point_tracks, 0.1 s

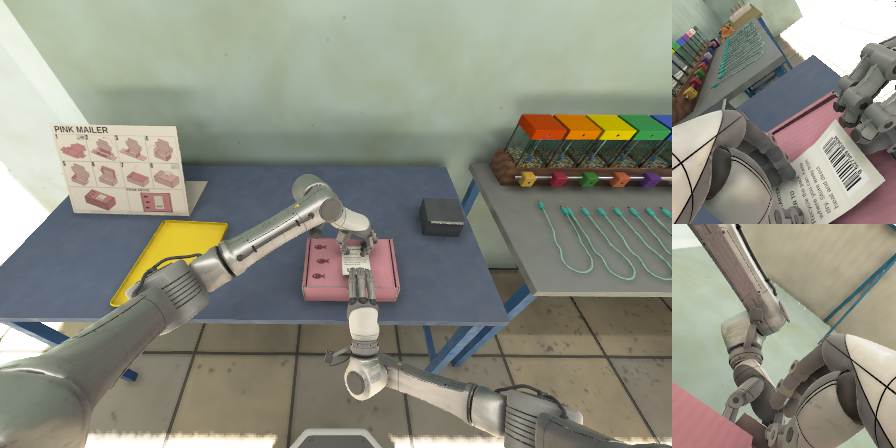R 51 133 711, 1 -74 67, -2 -67 -74, 15, tips 16 35 134, 25 66 135, 7 66 135, -11 67 132. L 54 76 791, 0 68 73, -100 5 -4, 28, tips 15 -29 133, 24 -71 135, 6 -75 134, -11 -75 131. Base. Head 0 48. Camera 730, 0 -67 -74
0: (357.2, 322.1, 0.630)
1: (354.9, 279.1, 0.723)
2: (355.4, 271.9, 0.698)
3: (0.016, 0.035, 0.134)
4: (0.025, 0.066, 0.135)
5: (0.007, 0.066, 0.135)
6: (-0.011, 0.067, 0.132)
10: (356.4, 220.4, 0.703)
11: (345.6, 250.4, 0.790)
12: (362.6, 249.5, 0.792)
13: (0.015, -0.029, 0.133)
14: (0.024, -0.071, 0.135)
15: (0.006, -0.075, 0.134)
16: (-0.011, -0.075, 0.131)
base: (0.000, 0.000, 0.000)
head: (0.000, 0.837)

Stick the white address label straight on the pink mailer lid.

0: (357.6, 321.6, 0.633)
1: (355.3, 278.9, 0.726)
2: (355.7, 271.6, 0.700)
10: (355.5, 222.7, 0.711)
11: (347.4, 252.3, 0.797)
12: (358.9, 251.6, 0.799)
13: (0.015, -0.033, 0.133)
14: (0.024, -0.071, 0.134)
15: (0.006, -0.073, 0.135)
head: (0.003, 0.836)
